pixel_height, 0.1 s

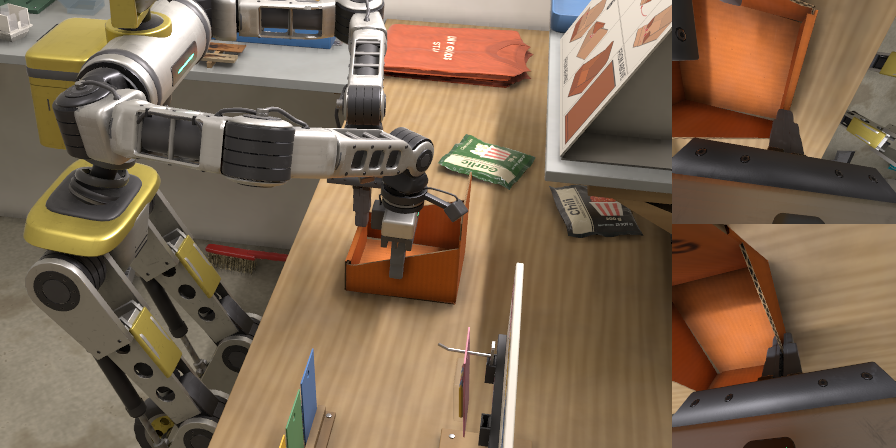R 103 894 1283, -3 100 1, -18 0 -98, 2. L 51 881 1412, 0 100 0, -98 0 21, 0. Base. Camera 950, 0 53 85, 100 -1 0

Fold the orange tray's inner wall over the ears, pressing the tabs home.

R395270052500500500498 L362217067500499501501 B500500500
